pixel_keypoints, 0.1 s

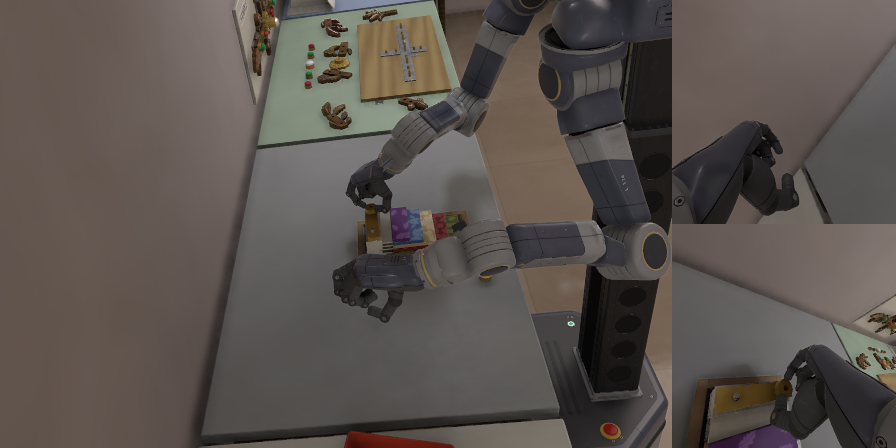R 77 -30 1489, 13 79 59, -82 -25 52, 12, tips 18 28 106, 18 65 108, 7 45 63, -10 43 56, -22 42 51. L 31 135 1073, -42 78 47, 88 48 -1, 18, tips 17 -24 107, 17 -70 108, 6 -44 74, -10 -40 66, -21 -39 60. Base. Camera 944, -14 -79 -60

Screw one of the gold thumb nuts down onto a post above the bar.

R528410500539482501530477500t500501500i500500500m500499501r500499500l500500500 L553540500530635500507616500t500500500i500500499m500500499r500500500l500500500 B500500500
